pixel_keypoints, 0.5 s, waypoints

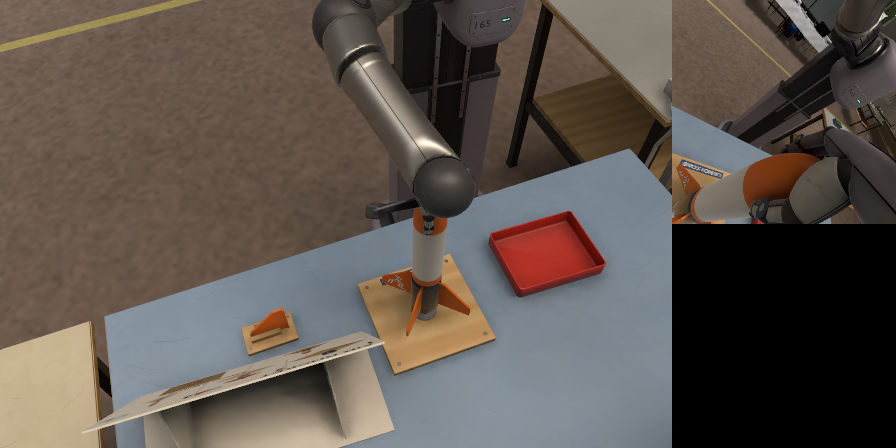R 140 -16 880, 8 59 80, 12 -80 58, 41, tips 13 11 104, 18 65 106, 3 65 106, -10 58 101. Base. Camera 1780, -8 -59 -80

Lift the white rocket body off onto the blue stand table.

R664406459644506472659474455t502533490i498479495m501488497r500497499 B500501500
